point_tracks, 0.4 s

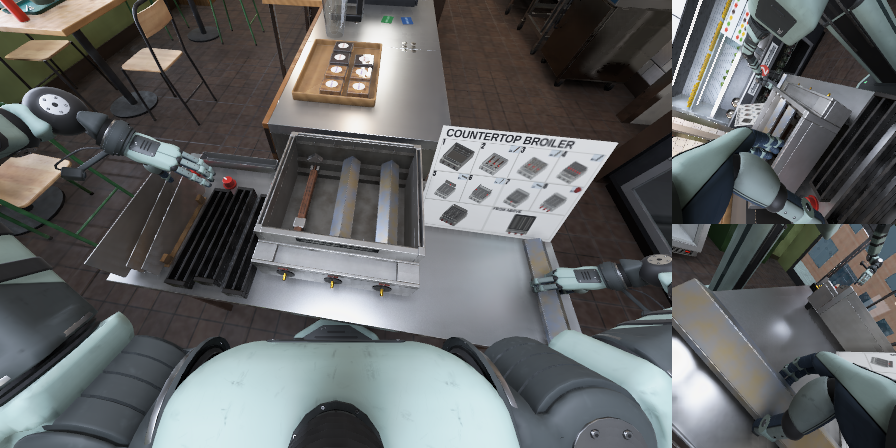R 586 182 620, 0 49 87, -99 -14 7, 52, tips 13 5 105, 19 69 105, 4 69 105, -8 35 48. L -334 -99 507, 11 35 93, -98 -9 15, 81, tips 13 10 103, 18 -89 104, 3 -89 105, -11 -90 102. Base. Head 0 60. Camera 1388, 0 -49 -87
0: (589.8, 276.5, 0.515)
1: (560.4, 290.9, 0.617)
2: (533.0, 286.7, 0.622)
3: (0.013, 0.005, 0.105)
4: (0.019, 0.069, 0.105)
5: (0.004, 0.069, 0.105)
6: (-0.008, 0.035, 0.048)
10: (138.1, 143.3, 0.395)
11: (168.0, 178.1, 0.515)
12: (207.3, 180.9, 0.499)
13: (0.013, 0.010, 0.103)
14: (0.018, -0.089, 0.104)
15: (0.003, -0.089, 0.105)
16: (-0.011, -0.090, 0.102)
base: (0.000, 0.000, 0.000)
head: (0.002, 1.051)

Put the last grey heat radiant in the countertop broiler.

0: (613.7, 259.4, 0.453)
1: (573.4, 277.9, 0.555)
2: (549.2, 274.4, 0.560)
3: (0.016, 0.046, 0.095)
4: (0.018, 0.047, 0.101)
5: (0.004, 0.048, 0.099)
6: (-0.008, 0.035, 0.047)
10: (137.1, 143.7, 0.395)
11: (167.4, 178.3, 0.514)
12: (206.6, 181.1, 0.499)
